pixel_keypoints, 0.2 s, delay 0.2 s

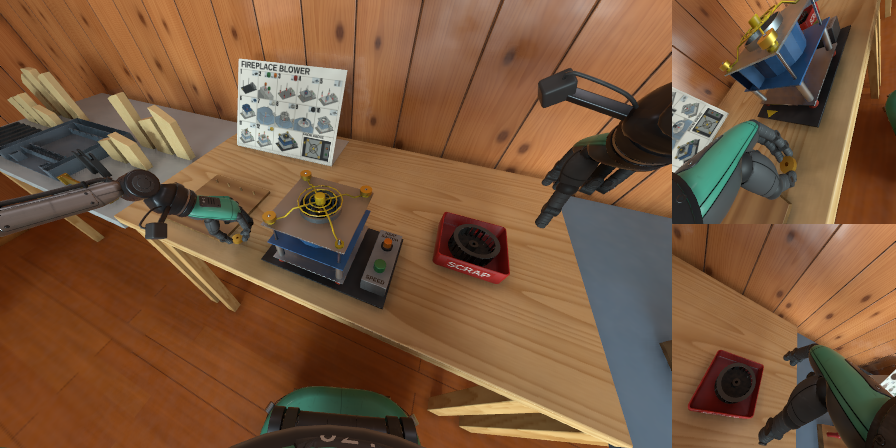R 350 -41 367, 1 66 75, 63 -59 51, 96, tips 15 -12 123, 23 106 124, 6 106 126, -10 40 66, -22 39 60. L -251 33 567, 1 64 76, -90 34 -27, 19, tips 15 -29 124, 23 -63 125, 6 -62 125, -10 -40 60, -21 -40 54. Base. Head 4 41. Camera 481, -1 -66 -75

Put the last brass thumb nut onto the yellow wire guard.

R779355500t500500500i500500500m500501500r500500500l500500500 L380464490395518495404513488t501485495i499508498m500506498r500498496l500499498 B500500500
